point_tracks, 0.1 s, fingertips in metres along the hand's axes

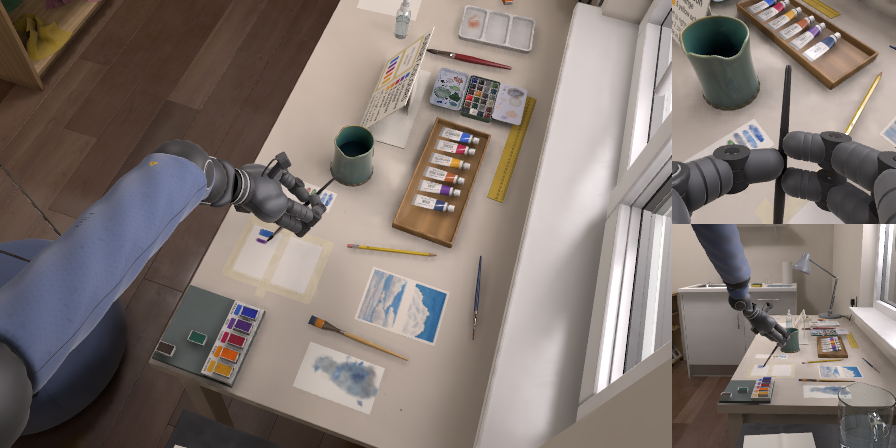R -49 -41 1176, 60 10 79, 45 78 -44, 0, tips 0 -12 158, 15 9 161, -15 9 161. Base. Camera 1823, 4 -52 -85
0: (264.9, 191.9, 1.080)
1: (306.7, 196.9, 1.180)
2: (311.3, 205.0, 1.171)
3 thumb: (0.000, -0.012, 0.158)
4 index: (0.015, 0.009, 0.161)
5 middle: (-0.015, 0.009, 0.161)
base: (0.000, 0.000, 0.000)

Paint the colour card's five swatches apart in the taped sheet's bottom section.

0: (268.0, 194.5, 1.079)
1: (309.8, 199.0, 1.179)
2: (314.4, 207.1, 1.170)
3 thumb: (0.000, 0.007, 0.139)
4 index: (0.015, -0.004, 0.154)
5 middle: (-0.015, 0.000, 0.159)
